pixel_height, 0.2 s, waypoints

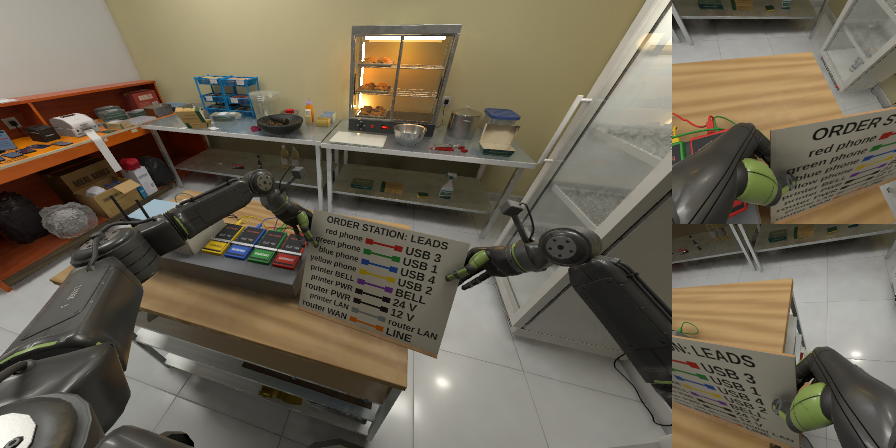R 278 443 344, -75 65 -13, 30 50 82, 0, tips 15 39 124, 21 51 125, 5 51 124, -13 51 122, -27 49 109. L -57 447 465, 46 67 -58, -30 -50 -81, 0, tips 15 -39 124, 21 -51 126, 5 -52 124, -12 -51 122, -28 -49 109. Base. Head 16 39. Camera 630, 0 63 78, 100 0 0

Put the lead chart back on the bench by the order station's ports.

R452271200500500500500t504531484i498482491m500492495r501494497l499500500 L316238196500500500501t504467483i498521490m500508496r501506497l500500500 B500500500
